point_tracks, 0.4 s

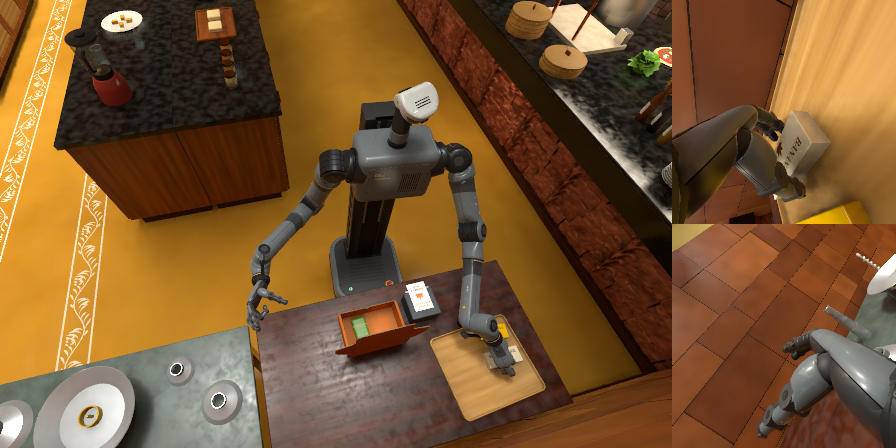R -218 299 1161, 72 51 -47, -69 57 -45, 96, tips 17 -13 122, 29 106 123, 6 107 125, -13 40 67. L 637 512 1330, 55 33 77, -22 -83 51, 76, tips 17 -1 124, 28 -93 125, 6 -93 124, -13 -40 67. Base. Camera 1419, 2 -52 -85
0: (248.0, 291.1, 1.218)
1: (282.9, 301.0, 1.187)
2: (256.0, 324.9, 1.136)
3: (0.017, -0.013, 0.122)
4: (0.029, 0.106, 0.123)
5: (0.006, 0.107, 0.125)
6: (-0.013, 0.040, 0.067)
10: (495.9, 356.1, 1.237)
11: (496.2, 344.4, 1.354)
12: (507.8, 370.2, 1.305)
13: (0.017, -0.001, 0.124)
14: (0.028, -0.093, 0.125)
15: (0.006, -0.093, 0.124)
16: (-0.013, -0.040, 0.067)
base: (0.000, 0.000, 0.000)

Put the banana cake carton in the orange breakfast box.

0: (247.9, 291.2, 1.218)
1: (282.8, 301.1, 1.187)
2: (255.9, 324.9, 1.136)
10: (495.9, 356.1, 1.238)
11: (496.6, 345.5, 1.353)
12: (507.3, 369.3, 1.308)
13: (0.017, -0.007, 0.124)
14: (0.027, -0.087, 0.125)
15: (0.006, -0.087, 0.124)
16: (-0.013, -0.040, 0.066)
